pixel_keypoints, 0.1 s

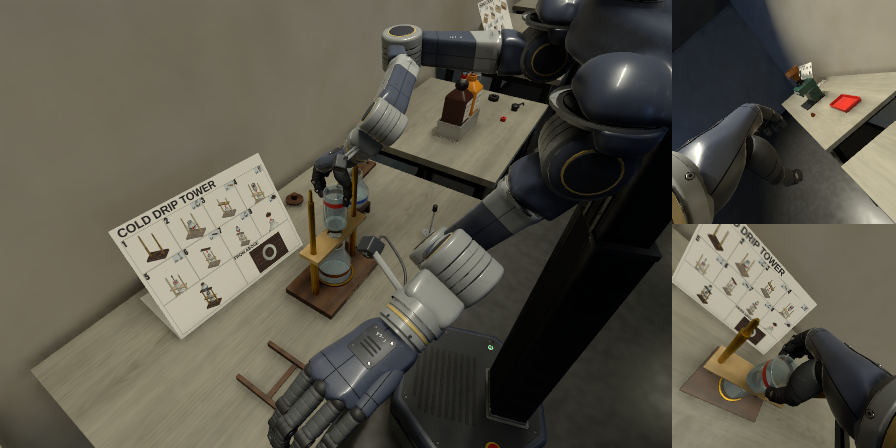R -7 -66 872, 4 72 69, -82 -37 44, 50, tips 18 10 125, 22 74 126, 3 75 126, -13 95 122, -28 96 107. L -27 217 426, -39 85 36, 68 -1 73, 74, tips 15 -2 124, 21 -91 126, 4 -92 125, -12 -92 122, -28 -93 107. Base. Camera 794, 0 -75 -66

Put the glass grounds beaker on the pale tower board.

R492392505506464509486452501t500516499i499489498m500494499r500500500l500501500 L518670500502767496444813504t500500500i500500500r500500500l500499500 B500500500
